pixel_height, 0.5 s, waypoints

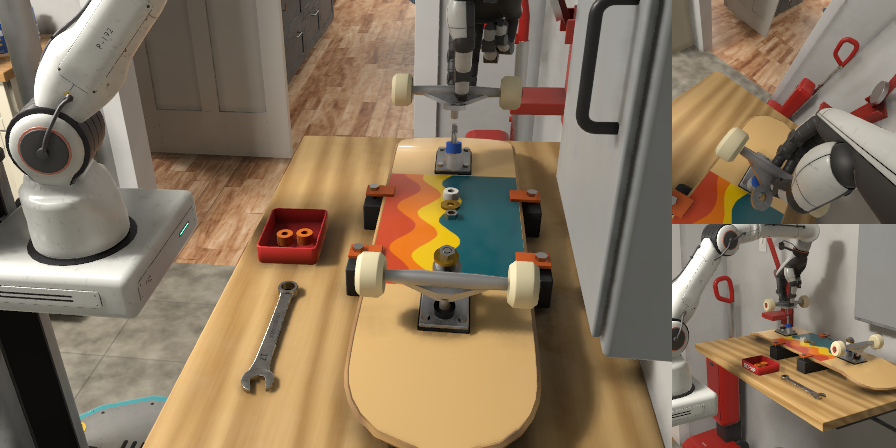R 182 380 1083, -8 97 -23, 16 24 96, 12, tips 22 51 176, 33 84 178, 9 84 178, -14 60 79, -31 60 72. Base. Camera 573, -2 50 87, 100 4 0

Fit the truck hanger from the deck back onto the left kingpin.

R461092167499500501488t502522492i498488496m499489495r500500500l501500500 B500500500
